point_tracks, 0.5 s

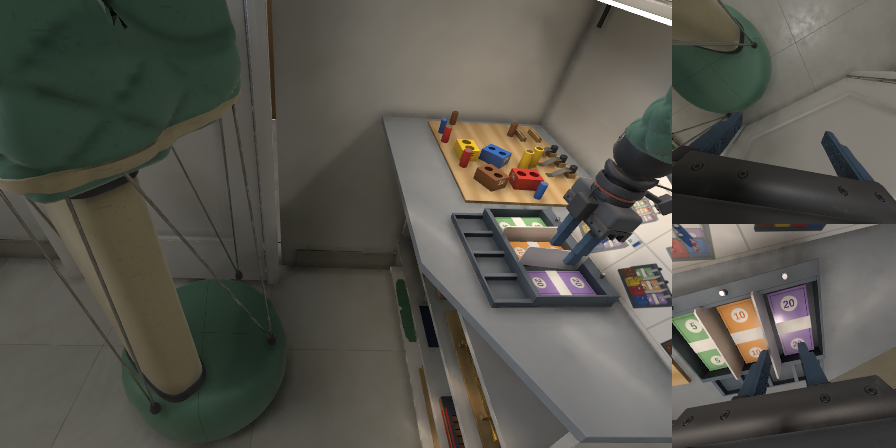R 417 46 665, -21 75 63, 5 65 -76, 38. L -670 -139 1082, -7 75 66, -77 -46 44, 110. Base. Camera 1306, 7 -75 -65
0: (609.0, 195.8, 0.590)
1: (556.0, 237.2, 0.687)
2: (572.9, 259.8, 0.643)
10: (94.2, 139.5, 1.003)
11: (98.1, 167.5, 1.111)
12: (120.1, 185.1, 1.053)
base: (0.000, 0.000, 0.000)

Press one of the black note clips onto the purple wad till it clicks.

0: (604.2, 162.2, 0.675)
1: (559.8, 203.8, 0.772)
2: (573.5, 220.5, 0.732)
10: (94.8, 139.4, 1.004)
11: (98.6, 167.4, 1.111)
12: (120.6, 185.0, 1.054)
base: (0.000, 0.000, -0.001)
